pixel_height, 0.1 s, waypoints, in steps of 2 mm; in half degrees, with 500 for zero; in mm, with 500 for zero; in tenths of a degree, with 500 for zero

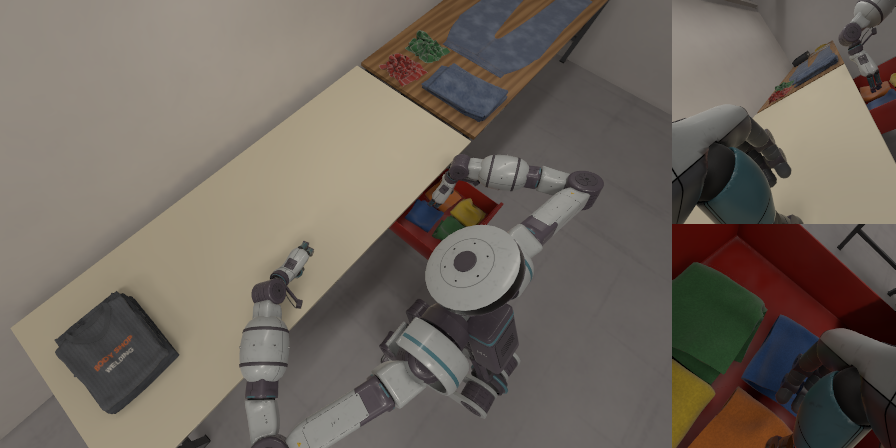R 548 1461 838, 20 91 35, -65 40 -65, 38, tips 21 29 153, 30 87 154, 6 87 154. L -91 1242 428, 15 93 34, -38 37 -85, 44, tips 21 -25 153, 30 -90 154, 6 -90 154. Base. Camera 2178, 2 90 43, 100 -2 0

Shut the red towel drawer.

R443193381498500502501t500499500i500500500m500500500 L304260468499500499501t500500500i500500500m500500500 B501500500
